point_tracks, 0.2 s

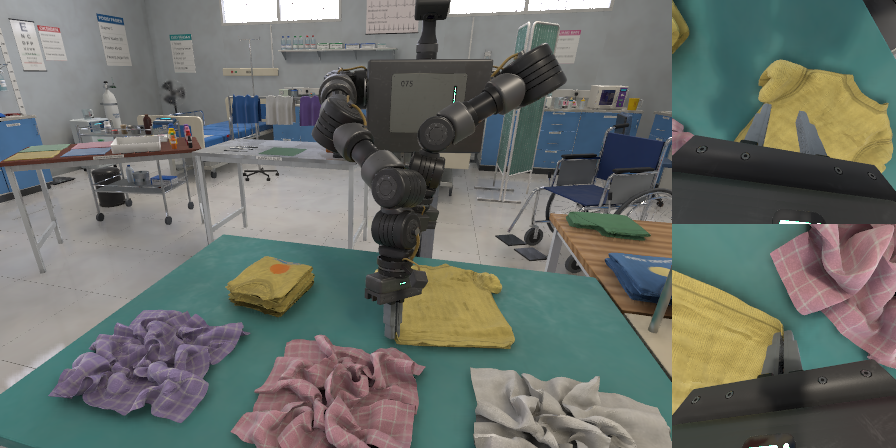R 113 215 752, -1 99 16, -83 8 -56, 3. L 163 68 916, -18 91 37, 93 3 38, 36. Base. Camera 1277, 0 -93 -37
0: (393.4, 272.2, 0.733)
1: (395.5, 328.7, 0.758)
2: (387.0, 331.4, 0.745)
10: (414.2, 205.4, 0.871)
11: (411.2, 250.9, 0.927)
12: (391.6, 250.9, 0.906)
base: (0.000, 0.000, 0.000)

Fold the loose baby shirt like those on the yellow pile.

0: (393.5, 272.4, 0.733)
1: (395.9, 328.7, 0.759)
2: (386.7, 331.7, 0.745)
10: (407.2, 208.0, 0.884)
11: (404.3, 253.6, 0.935)
12: (383.4, 251.5, 0.922)
